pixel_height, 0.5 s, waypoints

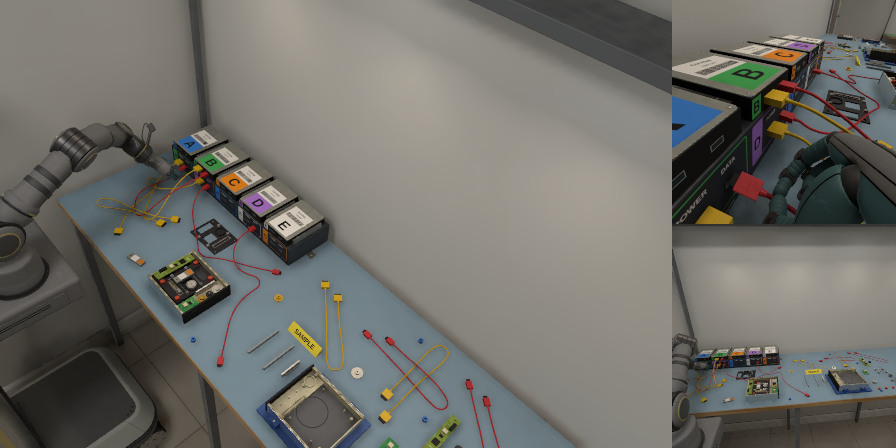R -399 1171 1316, 38 80 46, 68 9 -72, 0, tips 15 31 91, 17 42 92, 6 36 57. Base. Camera 1203, 7 72 70, 99 -10 0

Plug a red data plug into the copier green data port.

R177175029519471521500t500504498i500497498m500501499 B500500500
